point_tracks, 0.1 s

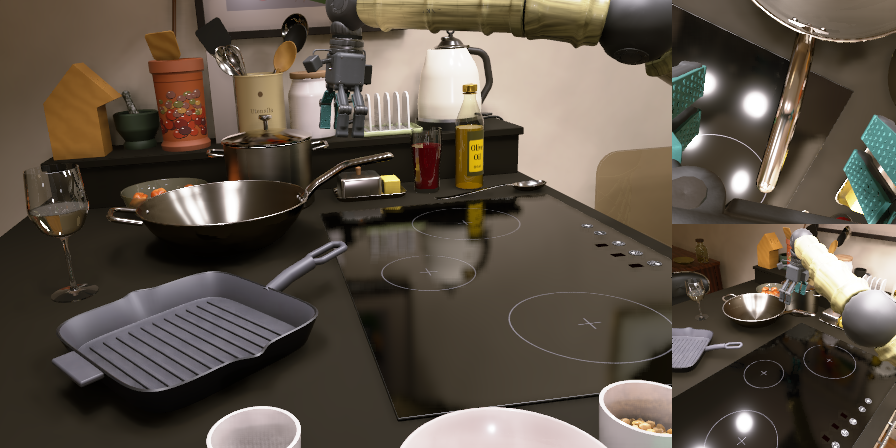R 8 -174 1180, -7 96 26, -27 -27 93, 112. Camera 372, -6 -95 -29
0: (344.0, 67.2, 1.149)
1: (349.3, 136.6, 1.119)
2: (330.3, 127.5, 1.241)

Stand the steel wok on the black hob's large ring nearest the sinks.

0: (335.4, 72.2, 1.155)
1: (339.5, 141.4, 1.125)
2: (321.6, 131.8, 1.247)
